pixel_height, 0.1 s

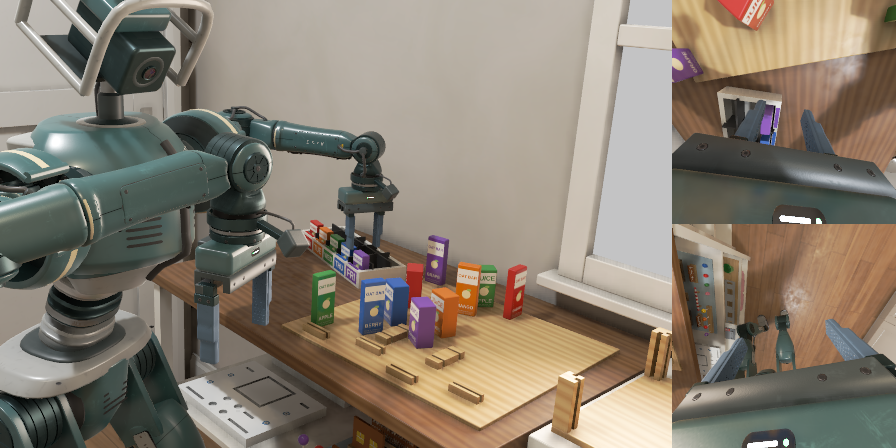R -101 404 866, 0 100 0, -39 0 -92, 110. L 83 532 1623, 0 100 1, -93 1 -36, 50. Base. Camera 647, 1 29 96, 100 -4 0

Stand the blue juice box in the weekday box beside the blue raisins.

R236331243 L372246122499502500500 B500500500
